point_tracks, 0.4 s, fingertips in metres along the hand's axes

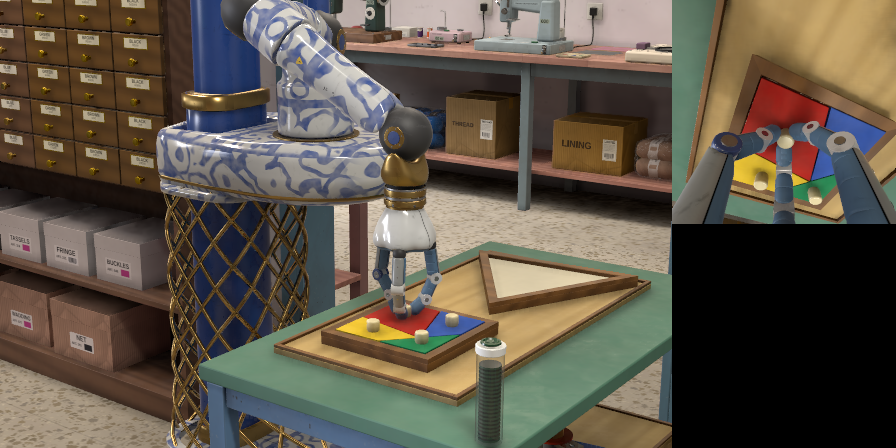R 98 118 1618, 0 97 25, 72 17 -68, 12, tips 0 -12 146, 13 7 146, -13 7 147. Base. Camera 578, -1 -97 -26
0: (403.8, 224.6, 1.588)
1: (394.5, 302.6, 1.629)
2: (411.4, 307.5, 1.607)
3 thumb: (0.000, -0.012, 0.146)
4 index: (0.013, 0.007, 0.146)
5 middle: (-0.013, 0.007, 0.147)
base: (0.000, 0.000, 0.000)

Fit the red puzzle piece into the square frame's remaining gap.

0: (404.2, 221.1, 1.587)
1: (392.9, 298.7, 1.630)
2: (414.0, 304.8, 1.603)
3 thumb: (0.000, -0.017, 0.147)
4 index: (0.017, 0.010, 0.147)
5 middle: (-0.016, 0.010, 0.147)
